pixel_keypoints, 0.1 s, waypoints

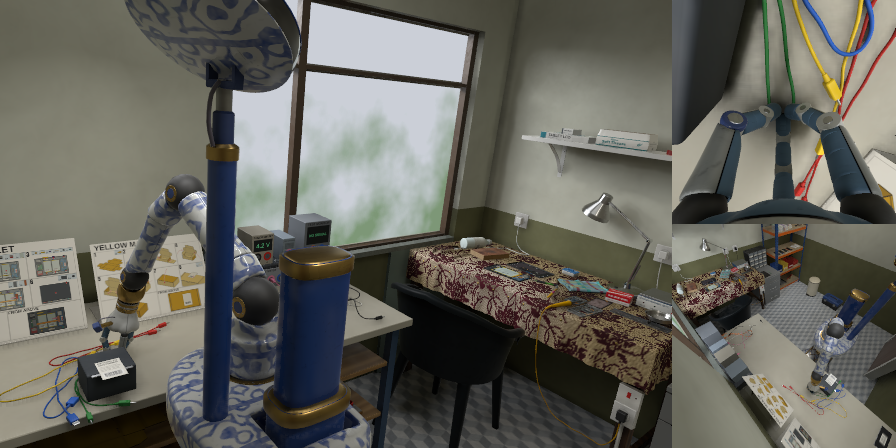R -645 380 1462, -32 92 22, -51 -37 78, 3, tips 0 -12 147, 8 5 147, -6 2 145. Base. Camera 818, 9 -96 -26

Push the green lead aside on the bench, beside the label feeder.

R298635511291693509288685514t500502499i500500499m497503502 B500500500
